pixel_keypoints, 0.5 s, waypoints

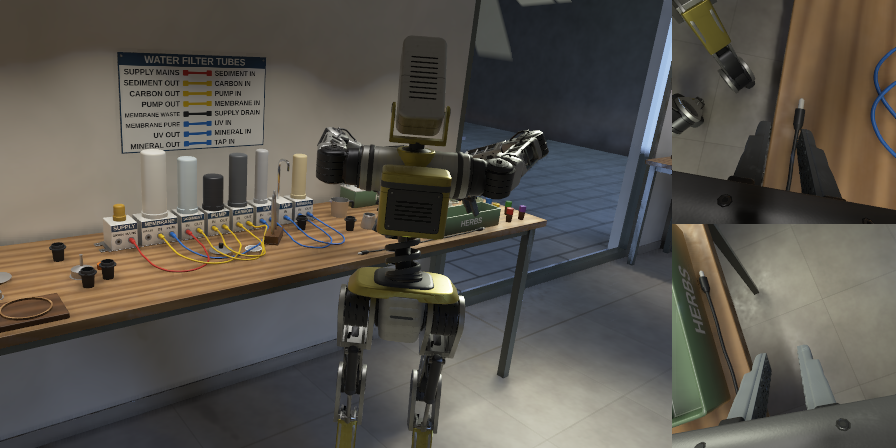R 495 -47 2138, 38 78 50, 46 31 -83, 27. L 147 19 2004, -47 88 -1, -56 -29 78, 27. Base. Camera 727, 7 -95 -31

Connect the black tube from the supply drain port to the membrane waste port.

R622447504627485504636490505 L558461500 B500500500
